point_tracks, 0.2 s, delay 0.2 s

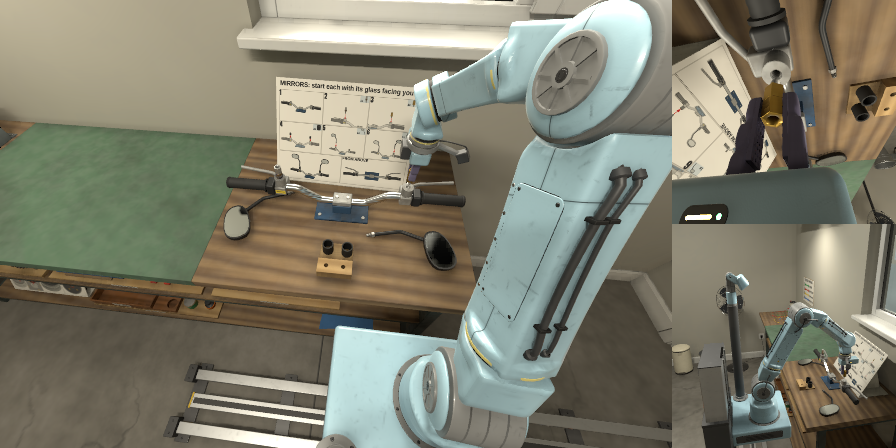R 190 -122 667, 0 58 81, -11 81 -58, 16. Base. Camera 647, 0 -58 -81
0: (424.5, 132.9, 0.569)
1: (411.1, 169.0, 0.678)
2: (411.9, 179.3, 0.657)
base: (0.000, 0.000, 0.000)

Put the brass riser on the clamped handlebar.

0: (422.6, 138.3, 0.580)
1: (409.7, 175.2, 0.684)
2: (410.2, 180.8, 0.672)
